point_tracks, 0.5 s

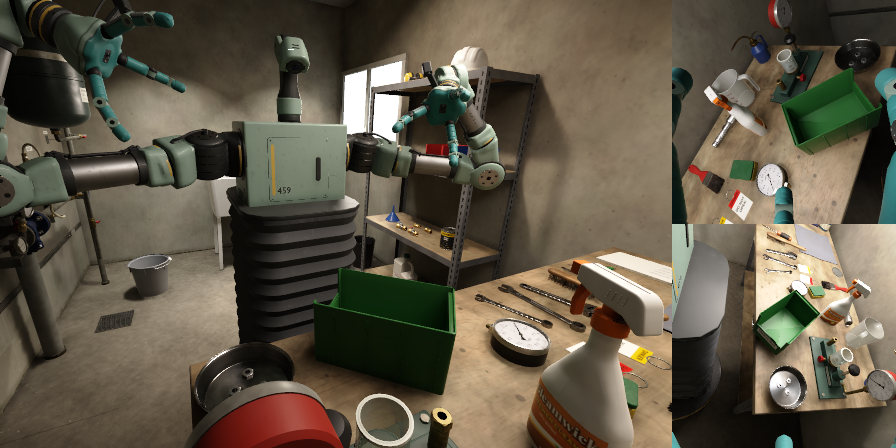R -282 -225 506, 86 44 26, 11 34 -93, 142, tips 0 -105 130, 90 52 133, -90 52 133. L 206 -191 625, -34 70 -63, -93 -16 33, 142, tips 0 82 147, 71 -41 147, -71 -41 147. Camera 1317, 3 -95 -30
0: (85.8, 42.6, 0.474)
1: (181.3, 89.4, 0.581)
2: (140.1, 82.0, 0.430)
3: (0.000, -0.105, 0.130)
4: (0.090, 0.052, 0.133)
5: (-0.090, 0.052, 0.133)
10: (443.3, 102.6, 0.701)
11: (396.7, 126.8, 0.651)
12: (479.6, 131.7, 0.599)
13: (0.000, 0.082, 0.147)
14: (0.071, -0.041, 0.147)
15: (-0.071, -0.041, 0.147)

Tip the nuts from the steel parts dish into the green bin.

0: (125.9, 85.6, 0.442)
1: (210.5, 143.8, 0.551)
2: (161.4, 160.7, 0.401)
3: (0.000, -0.102, 0.133)
4: (0.088, 0.051, 0.133)
5: (-0.088, 0.051, 0.133)
10: (443.5, 102.7, 0.701)
11: (396.8, 126.8, 0.651)
12: (479.7, 131.8, 0.599)
